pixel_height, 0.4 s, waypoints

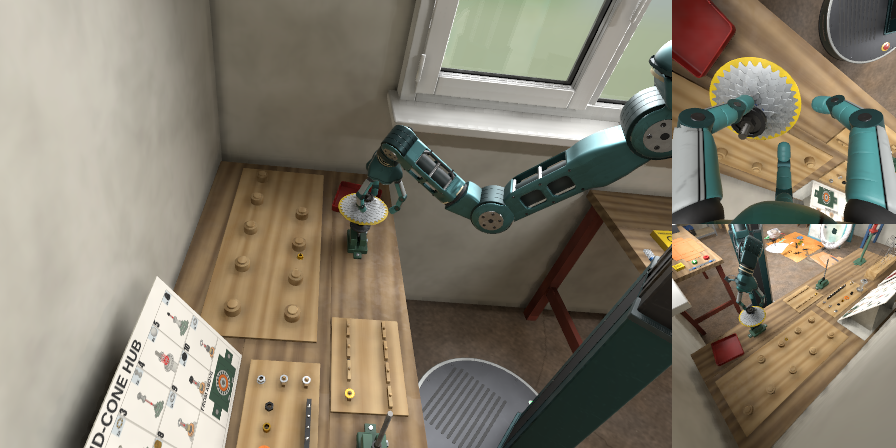R 190 720 921, 0 100 1, 7 1 -100, 76, tips 0 -48 153, 39 23 153, -39 23 152. Base. Camera 914, 7 66 75, 99 -11 0

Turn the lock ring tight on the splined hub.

R377208193500500500495t500505499i499500499m500500500 B500500501
